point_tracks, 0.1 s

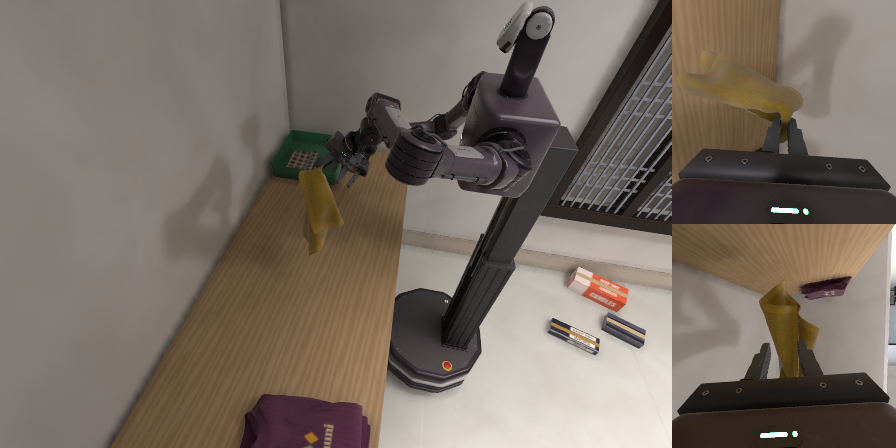R 32 -164 1361, -49 77 -42, 87 37 -34, 38. L -46 -183 1098, -71 38 59, -67 -62 -40, 10. Base. Camera 1145, 2 -71 -70
0: (357.1, 160.3, 1.411)
1: (336.7, 179.0, 1.371)
2: (349.5, 183.8, 1.351)
10: (348.3, 145.9, 1.027)
11: (317.4, 162.1, 1.092)
12: (323.9, 168.6, 1.104)
base: (0.000, 0.000, 0.000)

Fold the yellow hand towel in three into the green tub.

10: (348.4, 145.9, 1.027)
11: (317.9, 162.5, 1.093)
12: (323.5, 168.1, 1.103)
